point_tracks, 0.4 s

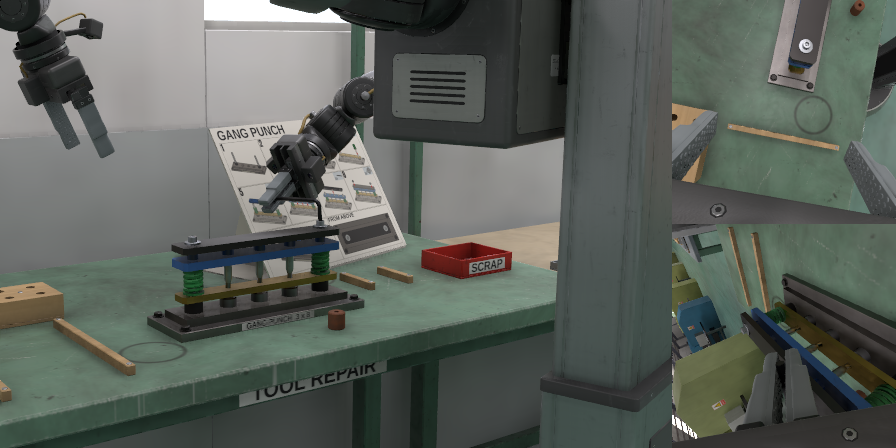R -110 -35 1626, -47 62 -63, 31 78 54, 5. L -341 -111 1356, 32 86 41, 59 16 -79, 110. Base. Camera 1293, 1 -98 -19
0: (303.7, 159.5, 1.701)
1: (265.0, 195.8, 1.619)
2: (270.3, 207.9, 1.632)
10: (46.9, 61.0, 1.307)
11: (104.5, 146.4, 1.304)
12: (67.7, 137.7, 1.407)
base: (0.000, 0.000, 0.000)

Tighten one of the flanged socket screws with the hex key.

0: (320.3, 159.4, 1.704)
1: (272.4, 195.2, 1.638)
2: (277.5, 205.1, 1.647)
10: (47.0, 61.0, 1.307)
11: (104.6, 146.4, 1.304)
12: (67.7, 137.7, 1.407)
